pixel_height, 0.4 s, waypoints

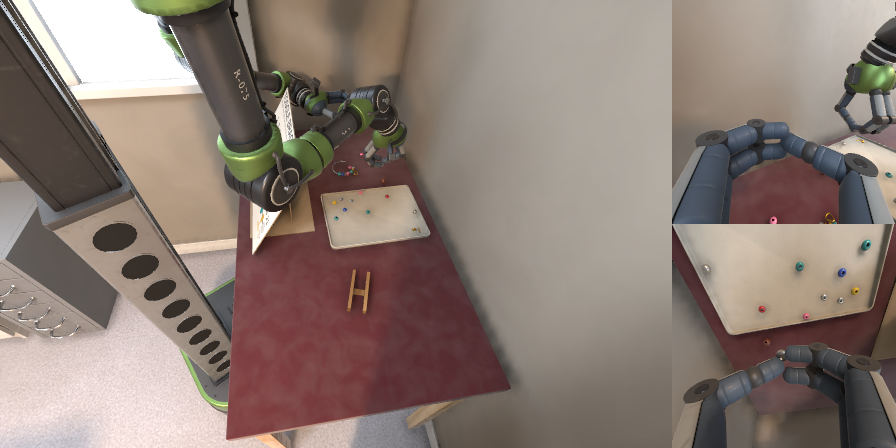R 149 597 734, -5 98 20, -99 -3 -10, 0, tips 0 -9 128, 12 9 131, -12 6 129. L 64 522 916, 97 -5 -25, -24 19 -95, 0, tips 0 5 129, 12 -4 130, -12 -4 130. Base. Camera 732, 2 77 64, 100 -2 0

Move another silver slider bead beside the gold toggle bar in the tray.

R398204057487515496500t500503498i500497498m500500500 Lt500499499i500501499m500501499
